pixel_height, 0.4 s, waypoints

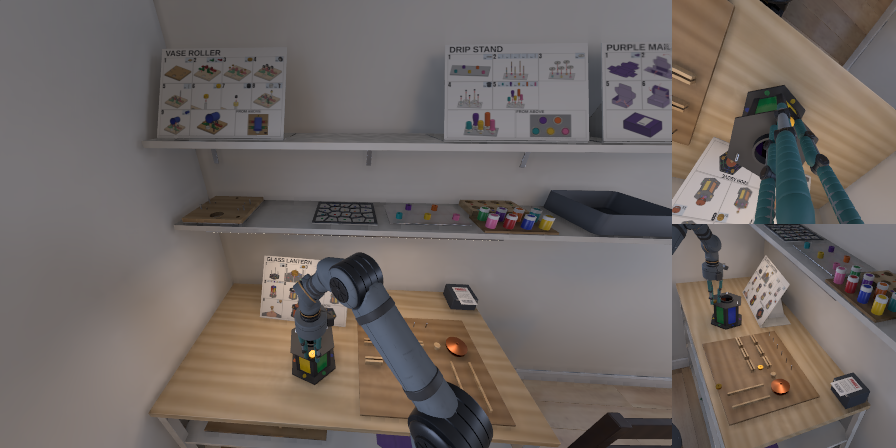R -80 764 482, -1 100 0, -33 0 -94, 32. Base. Camera 917, 0 47 88, 100 0 0

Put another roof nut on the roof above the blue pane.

R312350165500499500508 B500500500
